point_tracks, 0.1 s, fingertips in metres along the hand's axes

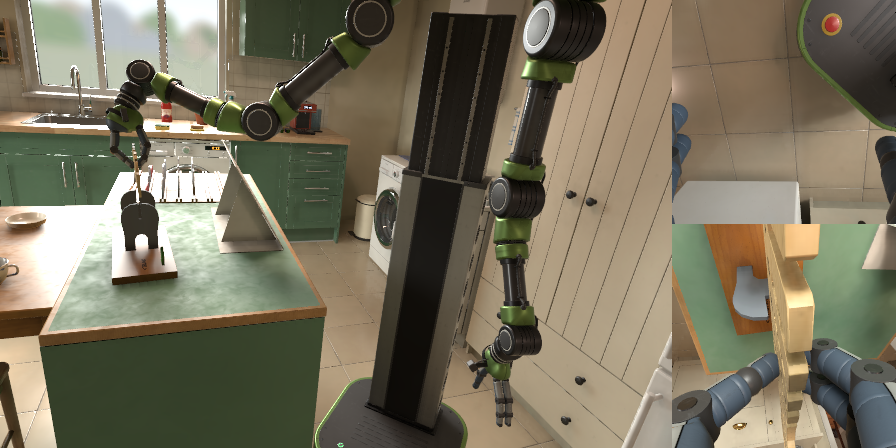R -536 -165 1134, 23 97 3, 87 -22 44, 0, tips 0 -10 145, 12 7 146, -12 7 146. L 412 476 1140, -8 97 25, -16 -26 95, 126, tips 0 75 145, 12 -74 147, -12 -74 147. Base. Camera 1427, 9 -93 -34
0: (123.5, 117.2, 1.130)
1: (130.4, 161.9, 1.130)
2: (138.4, 160.8, 1.138)
3 thumb: (0.000, -0.010, 0.145)
4 index: (0.012, 0.007, 0.146)
5 middle: (-0.012, 0.007, 0.146)
10: (496.0, 360.5, 1.110)
11: (475.5, 383.3, 1.210)
12: (502.9, 419.0, 1.070)
13 thumb: (0.000, 0.075, 0.145)
14 index: (0.012, -0.074, 0.147)
15 middle: (-0.012, -0.074, 0.147)
base: (0.000, 0.000, 0.000)

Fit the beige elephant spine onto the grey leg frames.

0: (123.2, 116.5, 1.120)
1: (130.2, 161.6, 1.121)
2: (138.3, 160.5, 1.130)
3 thumb: (0.000, 0.011, 0.134)
4 index: (0.012, -0.012, 0.135)
5 middle: (-0.012, -0.014, 0.135)
10: (497.4, 362.5, 1.106)
11: (476.6, 384.9, 1.206)
12: (504.2, 421.3, 1.067)
